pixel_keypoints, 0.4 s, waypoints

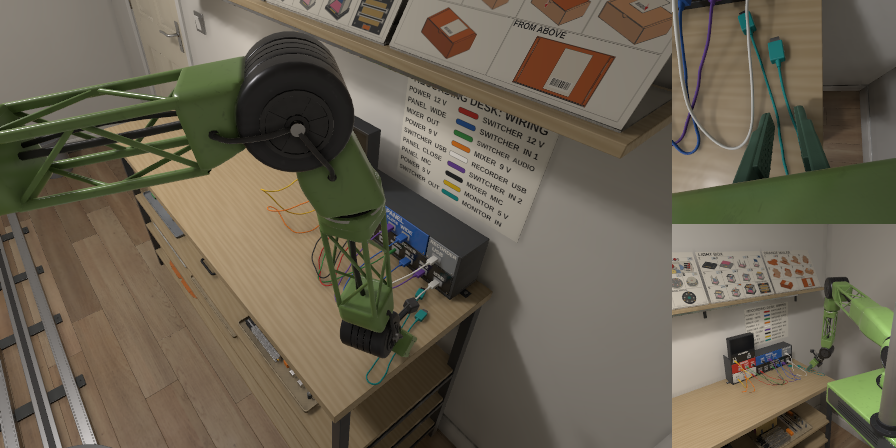R 150 267 992, 36 30 88, 79 40 -46, 27. Base. Camera 1676, 1 -76 -65

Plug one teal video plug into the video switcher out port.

R549661500550656505575679495 B500500500
